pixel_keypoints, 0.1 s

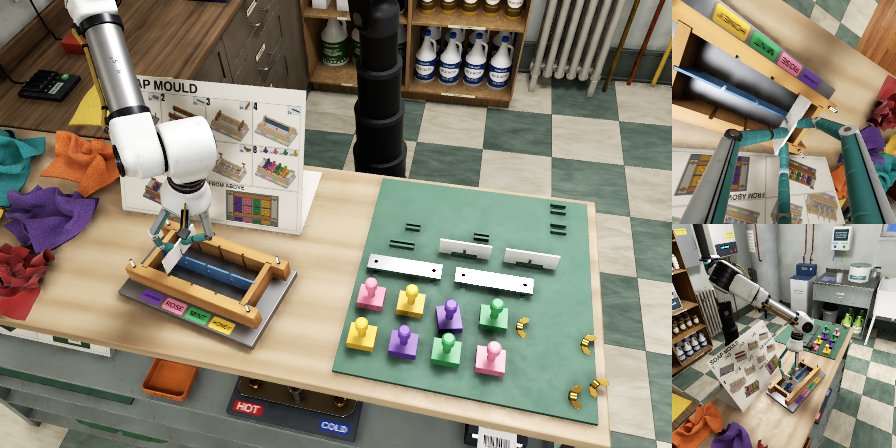R -291 32 1063, -24 51 83, -88 -47 4, 22, tips 0 2 197, 22 13 200, -22 12 201. Base. Camera 914, -6 -64 -76

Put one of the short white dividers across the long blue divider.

R350476502357531502341518502t500512495i496488497m503489498 B500500500
